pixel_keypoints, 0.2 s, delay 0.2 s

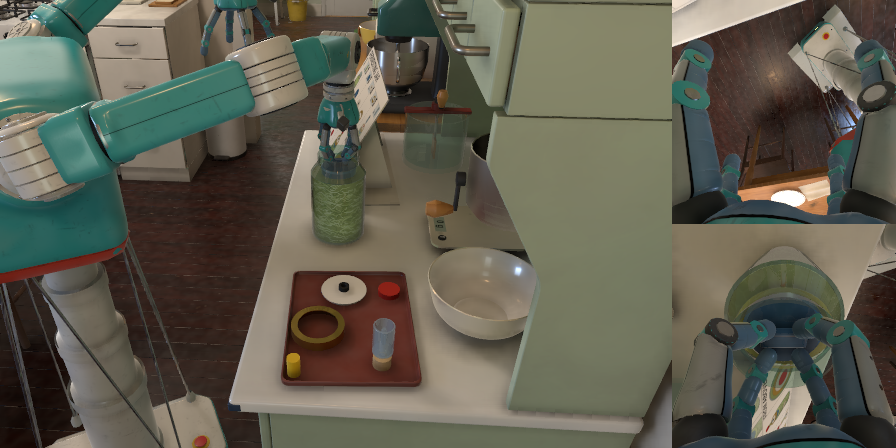R 5 -139 1112, 0 84 54, -76 -35 54, 23, tips 0 -18 122, 19 0 123, 0 18 123, -18 0 123. L -200 -368 1119, -1 84 54, 43 49 -76, 126, tips 0 73 123, 73 0 123, 0 -73 123, -73 0 123. Base. Camera 1530, 0 -84 -54

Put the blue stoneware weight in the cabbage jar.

R502313500511402497493392501t500499500i500500499m500501499r499500499 B500500500
